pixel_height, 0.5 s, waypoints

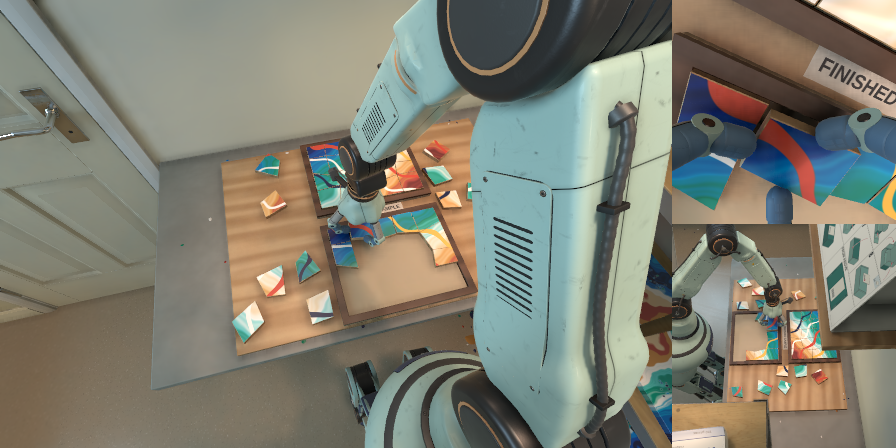R 53 640 344, 1 100 -2, 99 -1 15, 45, tips 0 -27 134, 29 13 136, -29 13 136. Base. Camera 685, 0 87 49, 100 0 0

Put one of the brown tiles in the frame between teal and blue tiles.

R358230034500499500485t500500500i491499497m509499497
